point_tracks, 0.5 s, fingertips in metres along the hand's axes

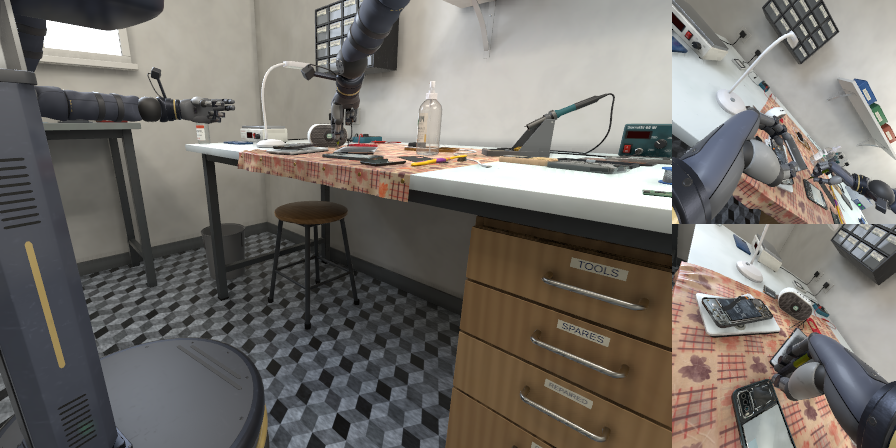R 6 -250 965, -3 89 46, -9 -46 88, 0, tips 20 39 124, 24 57 126, 5 51 123, -10 43 56, -22 42 50. L -338 -366 1042, 95 9 -31, -33 28 -90, 35, tips 15 -22 124, 24 -72 125, 6 -72 125, -10 -40 66, -22 -39 59. Base. Camera 856, 0 -96 -29
0: (338.6, 89.8, 0.910)
1: (337.6, 135.8, 0.956)
2: (336.8, 134.1, 0.974)
3 thumb: (0.020, 0.039, 0.124)
4 index: (0.024, 0.057, 0.126)
5 middle: (0.005, 0.051, 0.123)
6 ring: (-0.010, 0.043, 0.056)
7 little: (-0.022, 0.042, 0.050)
10: (192.9, 104.2, 1.079)
11: (219.1, 103.2, 1.017)
12: (230.2, 103.9, 1.066)
13 thumb: (0.015, -0.022, 0.124)
14 index: (0.024, -0.072, 0.125)
15 middle: (0.006, -0.072, 0.125)
16 ring: (-0.010, -0.040, 0.066)
17 little: (-0.022, -0.039, 0.059)
base: (0.000, 0.000, 0.000)

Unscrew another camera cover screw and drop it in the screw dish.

0: (339.7, 94.2, 0.914)
1: (337.5, 139.8, 0.958)
2: (335.8, 138.2, 0.976)
3 thumb: (0.017, 0.052, 0.119)
4 index: (0.022, 0.047, 0.122)
5 middle: (0.006, 0.049, 0.121)
6 ring: (-0.011, 0.042, 0.056)
7 little: (-0.021, 0.041, 0.051)
10: (193.4, 104.6, 1.081)
11: (219.6, 103.5, 1.019)
12: (230.6, 104.3, 1.068)
13 thumb: (0.016, -0.022, 0.124)
14 index: (0.024, -0.071, 0.125)
17 little: (-0.021, -0.039, 0.059)
